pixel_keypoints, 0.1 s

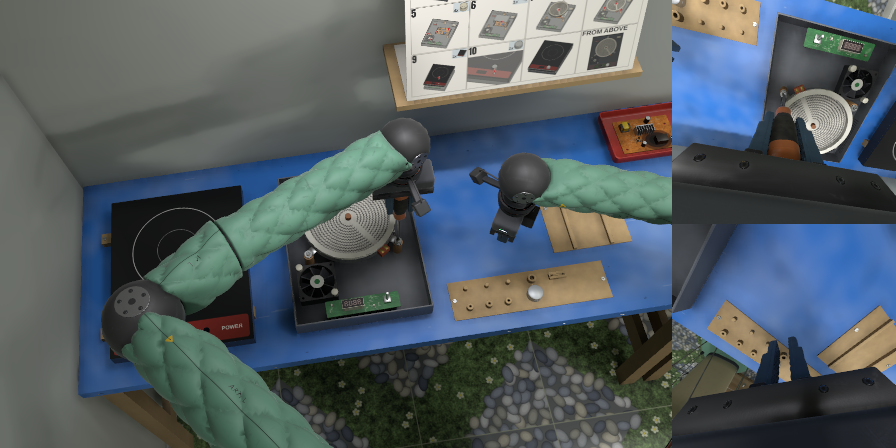R 337 17 1437, 5 46 88, 45 -80 40, 14. L 122 -35 1381, 5 47 88, -99 13 -1, 29. Base. Camera 1415, -5 -46 -89

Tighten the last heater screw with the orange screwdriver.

R677467500664521500670501500 L565421497558471497568469497 B500500500
